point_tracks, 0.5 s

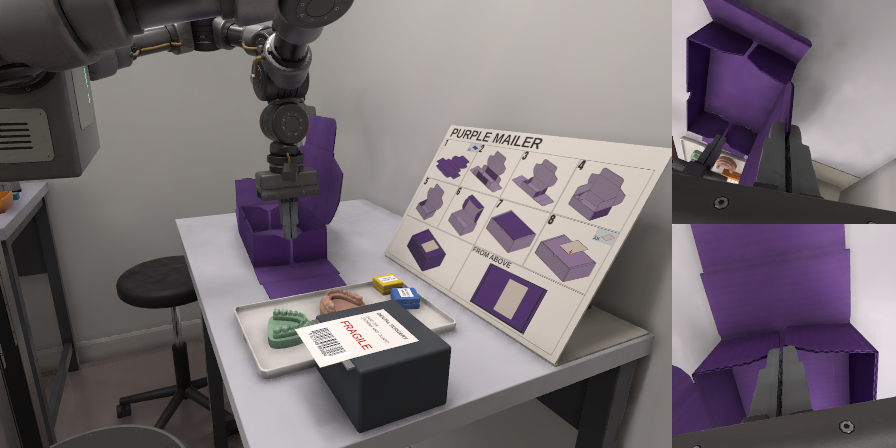R -90 16 840, 2 96 29, -92 13 -38, 1. L -99 -175 1062, 9 99 -12, 86 -2 51, 2. Base. Camera 330, 0 -96 -29
0: (285.6, 170.2, 0.804)
1: (294.0, 230.3, 0.844)
2: (283.6, 231.8, 0.836)
10: (291.2, 106.0, 1.076)
11: (299.1, 152.7, 1.068)
12: (291.2, 152.1, 1.057)
base: (0.000, 0.000, 0.000)

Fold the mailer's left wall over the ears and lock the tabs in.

0: (286.5, 173.6, 0.806)
1: (295.9, 233.3, 0.846)
2: (283.0, 235.2, 0.836)
10: (304.8, 108.0, 1.089)
11: (305.9, 153.7, 1.070)
12: (297.9, 152.9, 1.067)
